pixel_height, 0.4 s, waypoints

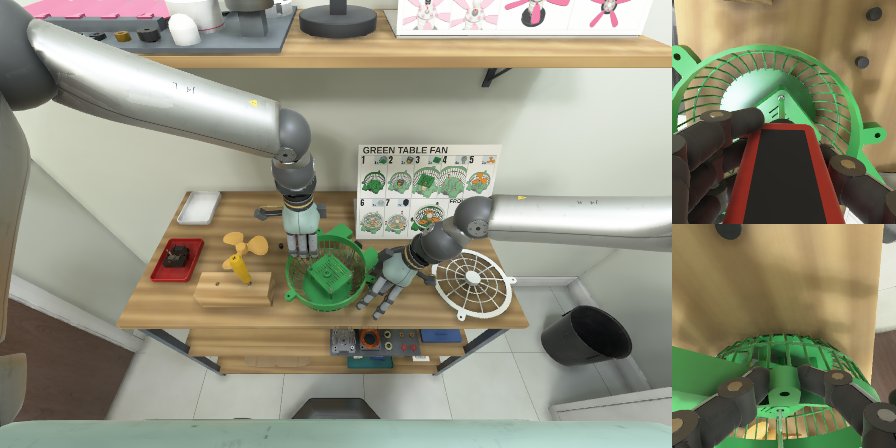R 96 610 319, -46 88 10, -22 0 -98, 13, tips 0 -16 144, 23 86 142, 0 14 146, -23 78 145. L -73 518 373, 0 100 3, -1 -3 100, 35, tips 0 26 144, 23 -21 146, 0 -27 146, -23 -26 146. Base. Head 0 50. Camera 700, 0 77 64, 100 0 0

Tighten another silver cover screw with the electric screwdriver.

R372279090501499501487t500526487i500499500m500456467r500500500 L305242180500488501485t500457475i500522492m500525491r500525491 B500501500 E502499
